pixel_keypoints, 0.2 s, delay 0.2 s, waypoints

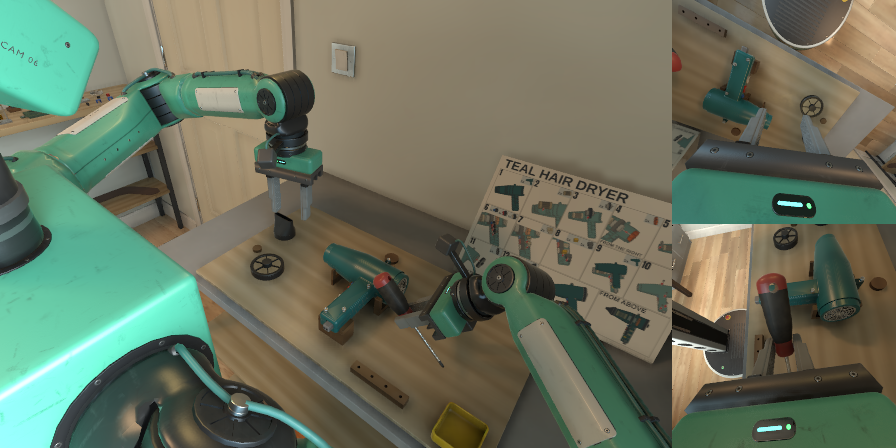R 126 160 669, -59 36 73, 56 -46 68, 26. L -85 -29 715, -3 82 57, -92 -25 31, 52. Base. Camera 651, 2 -81 -58

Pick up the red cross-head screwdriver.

R629626524556608499560597473 L500389403482479413517492412 B500500500
